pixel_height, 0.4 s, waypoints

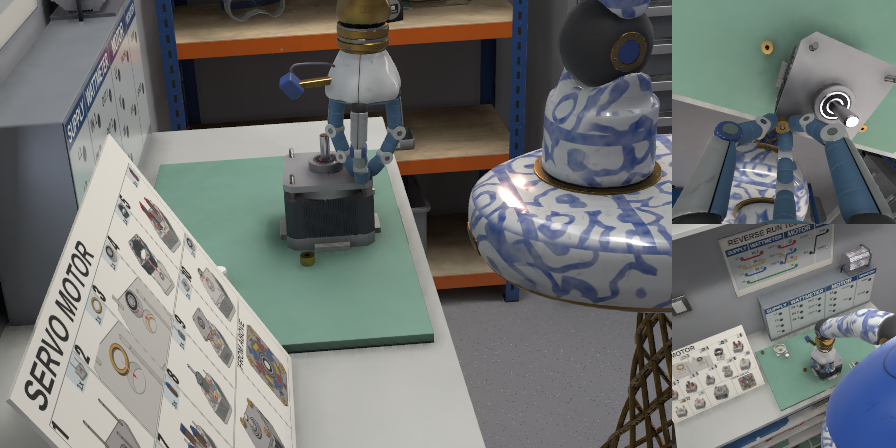R 10 470 1141, -3 100 0, 14 0 99, 11, tips 0 -16 147, 11 7 147, -9 7 145. Base. Camera 583, -2 43 90, 100 5 0

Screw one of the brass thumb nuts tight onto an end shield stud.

R363166113500520500489t501521490i477486483m511480488 B500500500
